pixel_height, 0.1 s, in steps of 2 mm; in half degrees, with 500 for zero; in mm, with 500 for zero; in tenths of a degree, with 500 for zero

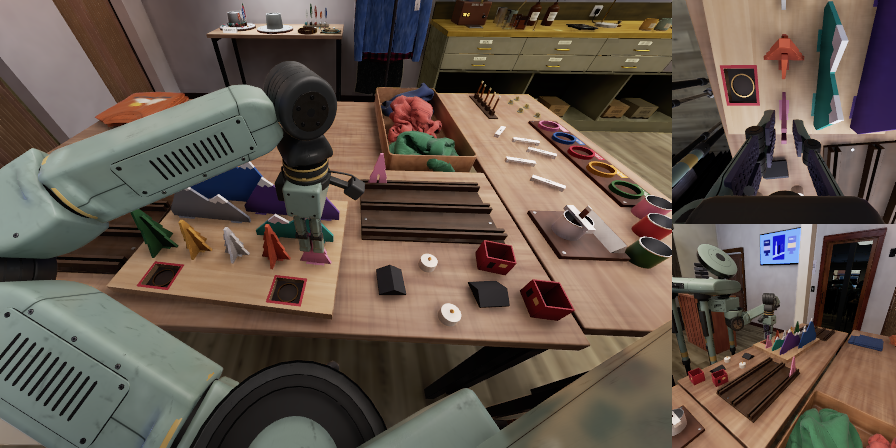R -43 354 296, 0 100 0, 13 0 99, 22. Base. Camera 1308, 0 73 68, 100 0 0

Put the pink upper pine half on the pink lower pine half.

R312233483500500500500 B500500500
